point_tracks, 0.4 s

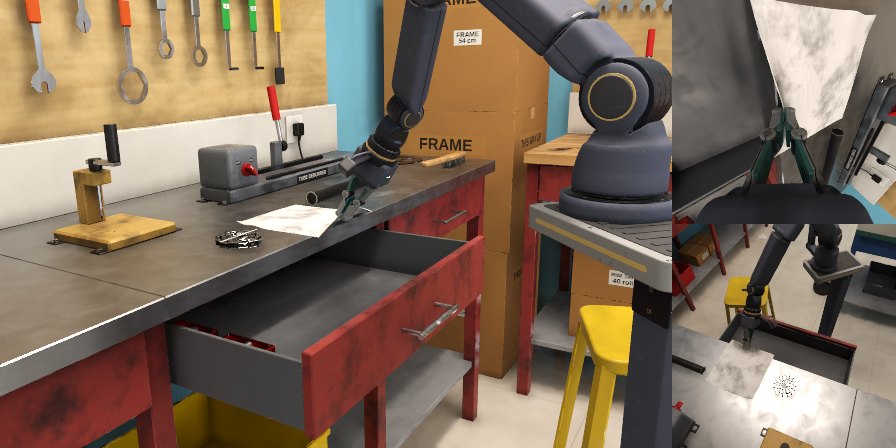R 19 -25 1179, -44 75 50, -72 -62 31, 2. Camera 438, -3 -97 -25
0: (374.7, 159.6, 1.120)
1: (349.3, 213.7, 1.176)
2: (341.0, 206.6, 1.183)

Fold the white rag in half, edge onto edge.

0: (357.8, 149.6, 1.134)
1: (346.9, 210.4, 1.178)
2: (338.4, 206.3, 1.187)
